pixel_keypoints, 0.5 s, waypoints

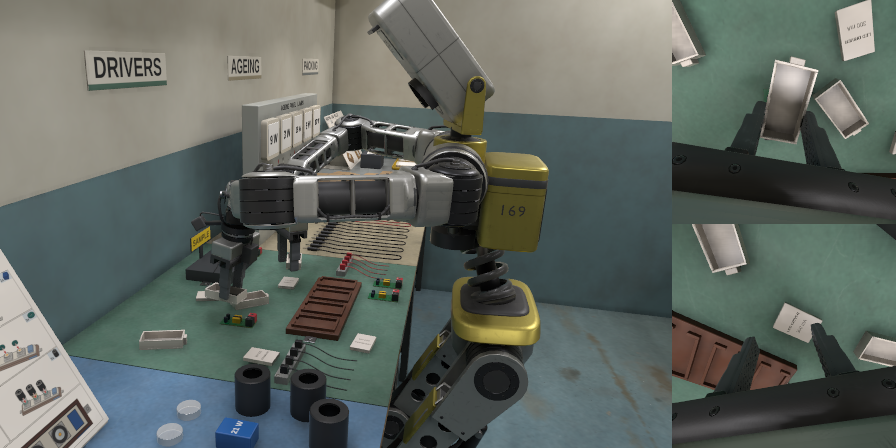R -116 91 1311, -4 96 29, -49 -27 83, 58. L -223 138 1141, -17 93 34, 39 -25 89, 39. Base. Camera 545, 4 -96 -29

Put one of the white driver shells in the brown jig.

R434495479440574479428558480 L459532488455603485445618488 B500500500
